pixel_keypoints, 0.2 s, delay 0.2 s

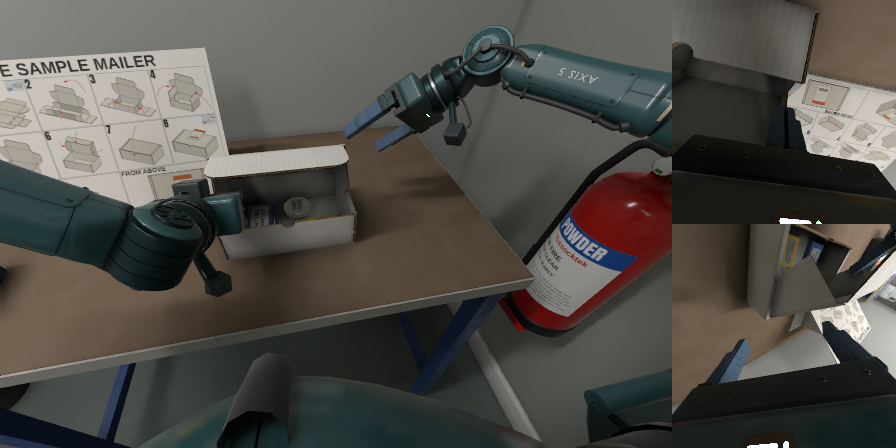R 57 -155 508, -75 37 55, -58 2 -81, 102. L -190 -37 452, -14 -28 95, -99 12 -11, 3. Base. Head -11 45. Camera 1206, 0 -71 -70

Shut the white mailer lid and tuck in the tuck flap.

R571326607518387546499356522 L355494502372467501389463503 B500500500
